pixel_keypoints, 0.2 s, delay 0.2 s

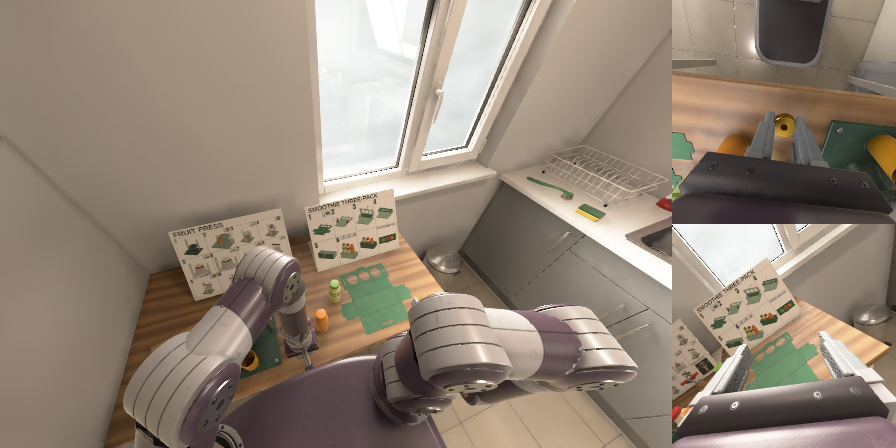R 289 249 685, -8 -47 88, 96 21 20, 94. L -103 426 743, 1 70 71, -96 19 -18, 27. Base. Camera 876, 0 -71 -71

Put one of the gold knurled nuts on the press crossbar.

R614674499576616499609624499 L437651409439680414450668425
